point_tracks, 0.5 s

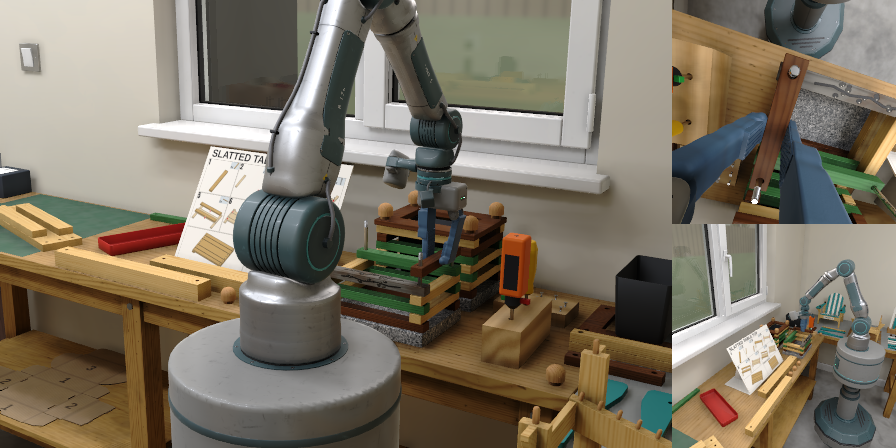R 181 64 1641, -1 97 26, -84 -15 52, 22. Base. Camera 647, 0 -96 -27
0: (432.6, 195.1, 1.610)
1: (440.3, 258.6, 1.630)
2: (420.2, 254.8, 1.652)
base: (0.000, 0.000, 0.000)

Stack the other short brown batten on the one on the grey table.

0: (440.7, 155.1, 1.583)
1: (446.1, 219.6, 1.607)
2: (430.3, 217.4, 1.622)
